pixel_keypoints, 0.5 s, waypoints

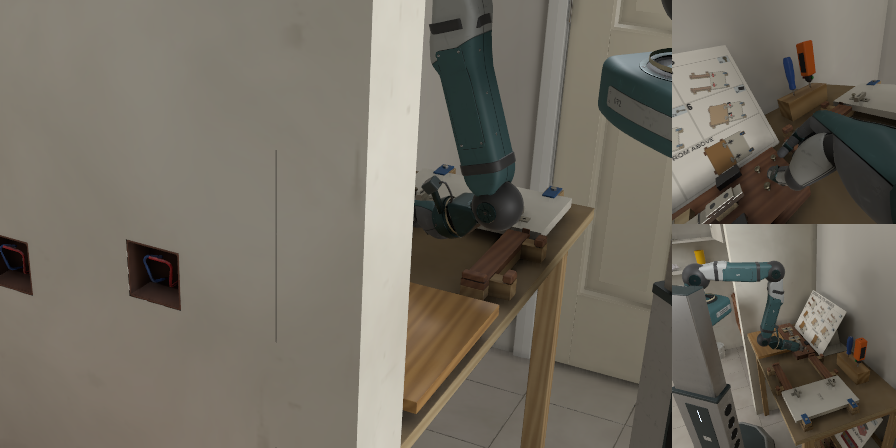R 48 30 1764, -82 55 13, -12 -40 91, 9, tips 15 30 124, 15 64 125, 6 44 74. Base. Camera 825, 2 -91 -41

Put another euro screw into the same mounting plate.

R580497499520567495516554497t500500500i500500500m500500499 B500500500
